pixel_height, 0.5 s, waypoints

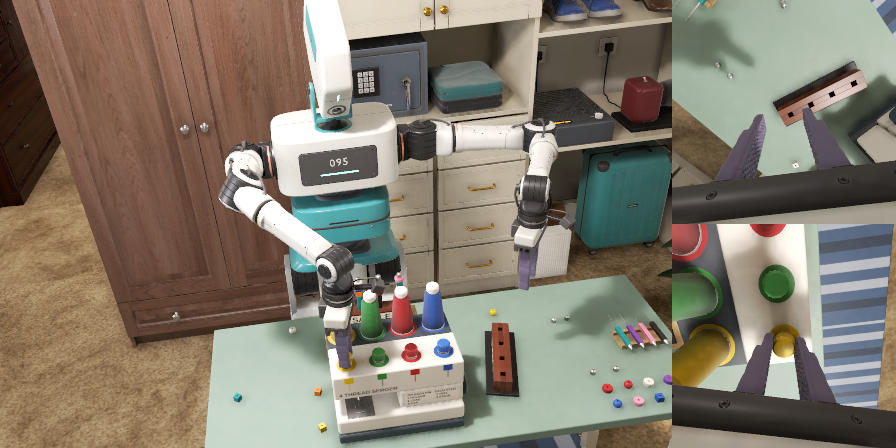R -71 1044 1084, 0 100 0, -16 0 -99, 28. L 391 1039 1314, 0 100 0, -49 0 -87, 50. Base. Camera 1270, -5 54 84, 100 9 0

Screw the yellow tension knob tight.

R344355226500434500515 L526277232500500500500
